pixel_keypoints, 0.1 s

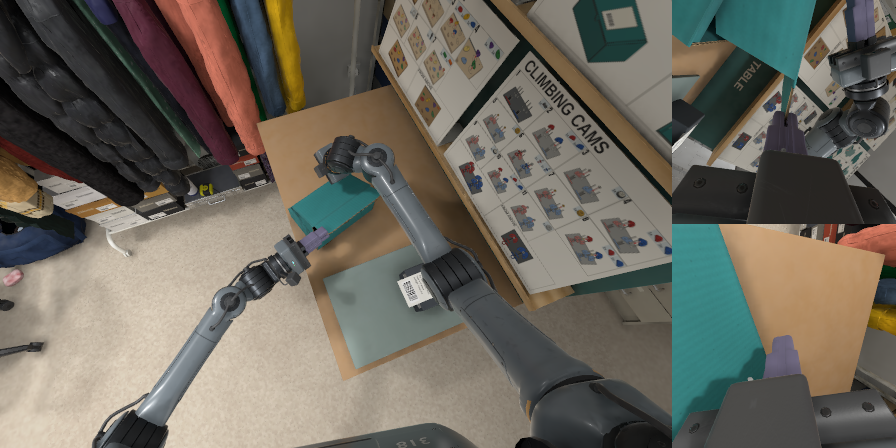R -39 -164 819, -29 -3 96, -51 -84 -18, 0. L -36 26 722, 78 -58 23, -33 -69 -64, 2. Base. Head -9 69. Camera 855, 0 -36 -93

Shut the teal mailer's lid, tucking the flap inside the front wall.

R495413539487429534483420534 L449555500485511503487516496 E500500
